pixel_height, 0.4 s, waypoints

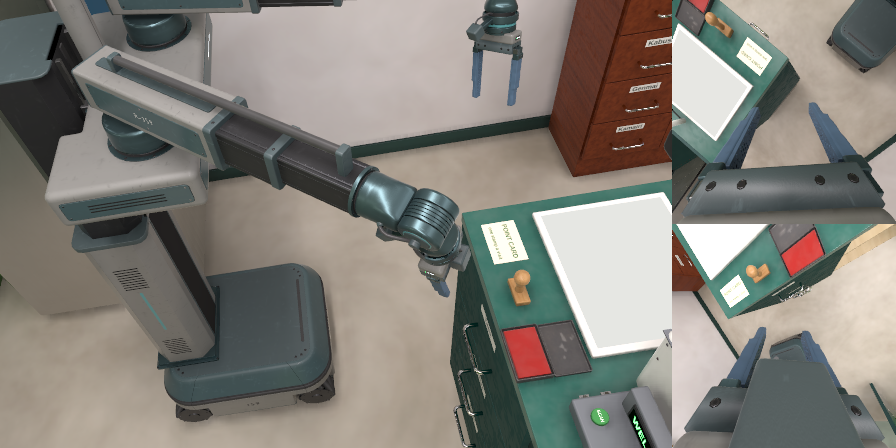R 99 858 558, 19 95 25, -44 31 -84, 52. L 242 858 1002, -4 95 -31, -76 17 62, 72. Camera 1373, -9 78 62, 99 11 0

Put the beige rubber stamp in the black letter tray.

R456260525513524495490 L502121525487469508500
